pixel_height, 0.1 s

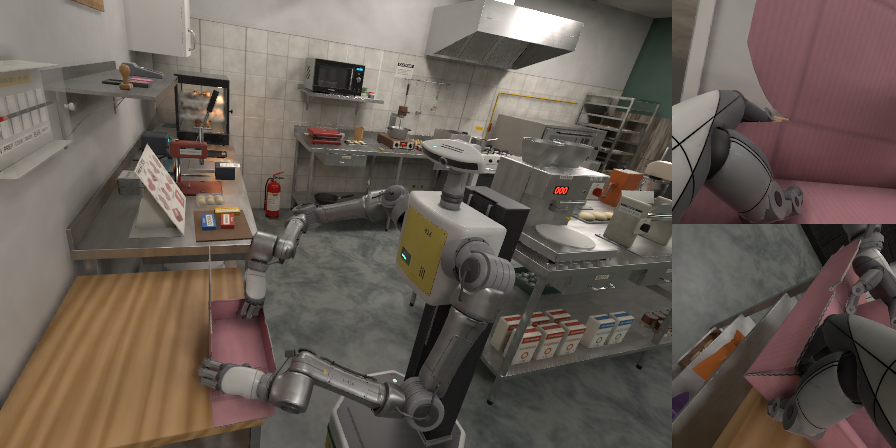R -197 764 943, -40 91 8, 31 22 -92, 4, tips 17 40 133, 24 60 133, 6 60 132, -11 59 130. L -213 761 707, -60 47 65, 80 42 43, 43, tips 15 -28 132, 25 -88 135, 7 -86 135, -11 -80 131. Base. Camera 785, 5 40 91, 99 -13 0

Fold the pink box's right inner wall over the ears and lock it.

R245313011501500499497t504532485i499486495m500496499r500498499 L218370007498500500513t497515502i500503500m500501500r500500500 B500500500
